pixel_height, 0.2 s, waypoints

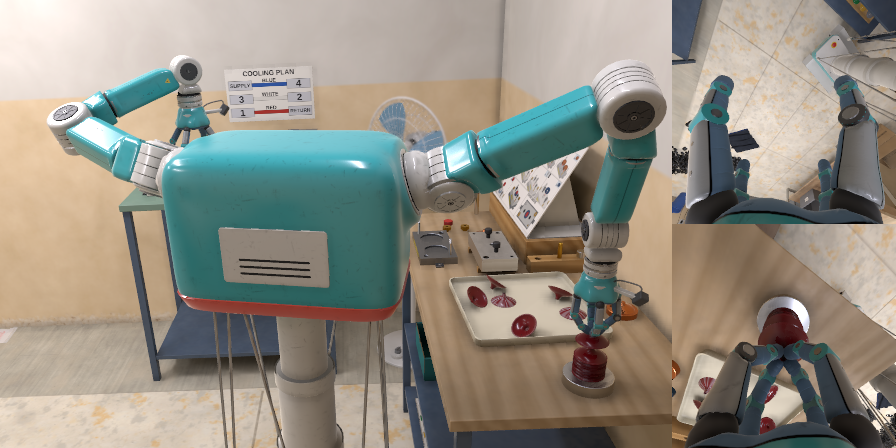R 480 668 1061, 0 100 0, -98 0 21, 5, tips 0 -10 121, 9 0 120, 0 8 120, -10 0 121. L -370 398 1514, 0 100 0, 98 0 -21, 126, tips 0 73 123, 73 0 123, 0 -73 123, -73 0 123. Base. Camera 796, -2 37 93, 100 5 0

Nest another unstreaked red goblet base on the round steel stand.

R592329128500500500495t500506497i492500495m500493496r507500496 L196155398 B500500500
